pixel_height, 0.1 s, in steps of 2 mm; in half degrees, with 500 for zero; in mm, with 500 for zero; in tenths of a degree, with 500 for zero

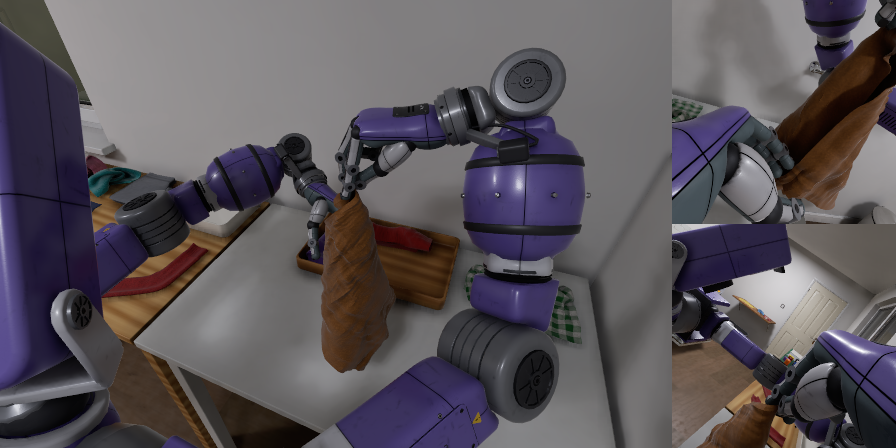R 12 245 395, -46 88 7, -87 -47 15, 0, tips 13 49 124, 25 49 125, 3 46 125, -10 44 55. L -25 421 459, -17 57 -80, -98 0 21, 31, tips 15 -24 125, 23 -70 125, 6 -70 125, -10 -40 66. Base. Camera 1468, -2 61 79, 100 3 0

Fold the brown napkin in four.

R350187611500500500501t503514494i495490496m502493496r500500500 L330253523500500500501t500499500i500500500m500501500r500500500
